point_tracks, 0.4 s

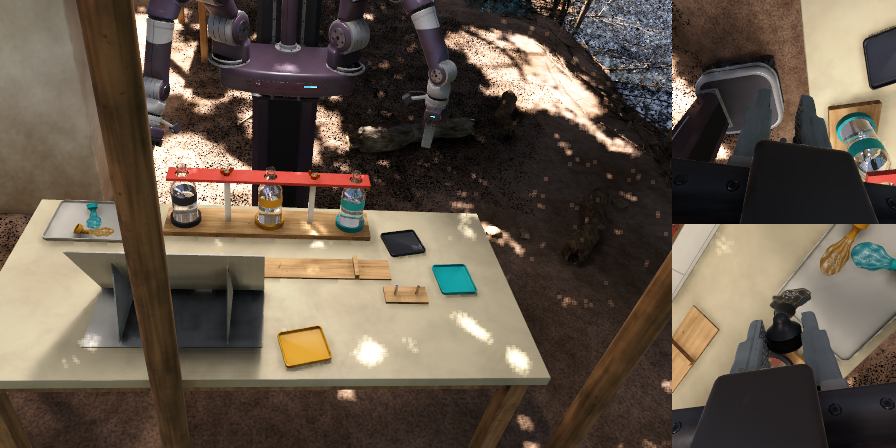R -549 -155 1500, -26 96 13, -82 -29 49, 31. L 284 -259 1691, -10 78 62, -27 58 -77, 24. Base. Camera 1071, 10 -78 -62
0: (145.9, 124.6, 1.485)
1: (142.5, 169.3, 1.487)
2: (130.7, 164.9, 1.512)
10: (434.2, 104.9, 1.617)
11: (425.1, 143.3, 1.674)
12: (427.0, 136.9, 1.708)
base: (0.000, 0.000, 0.000)

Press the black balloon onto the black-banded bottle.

0: (154.4, 118.0, 1.501)
1: (153.4, 160.6, 1.482)
2: (139.3, 159.0, 1.487)
10: (434.1, 104.8, 1.617)
11: (425.0, 143.2, 1.674)
12: (426.9, 136.8, 1.708)
